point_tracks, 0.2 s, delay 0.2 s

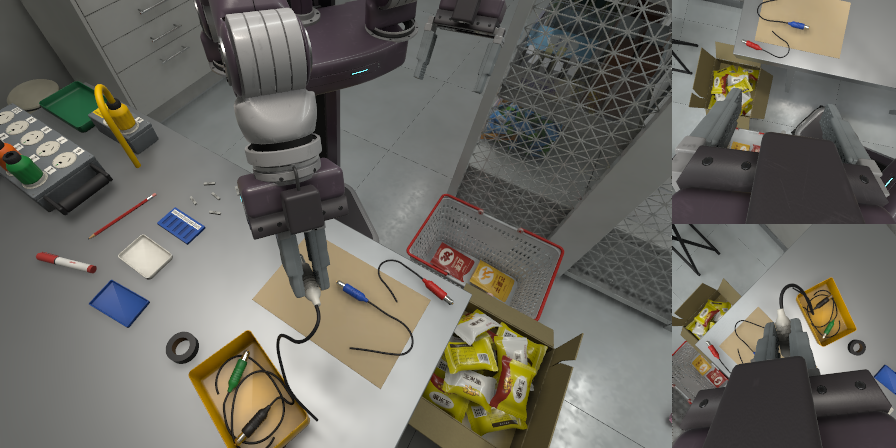R -30 59 401, 13 89 43, -93 26 -26, 17. L 192 -248 621, -23 90 37, -85 -37 37, 94. Camera 693, -1 -56 -83
0: (287.6, 173.0, 0.349)
1: (323.3, 272.4, 0.405)
2: (291.3, 282.2, 0.396)
10: (474.5, -2.4, 0.577)
11: (416.8, 70.0, 0.642)
12: (481.7, 85.0, 0.600)

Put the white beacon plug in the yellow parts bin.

0: (246.3, 177.4, 0.342)
1: (273.2, 283.0, 0.394)
2: (254.5, 286.7, 0.390)
10: (474.3, -2.3, 0.577)
11: (416.7, 70.1, 0.642)
12: (481.5, 85.1, 0.600)
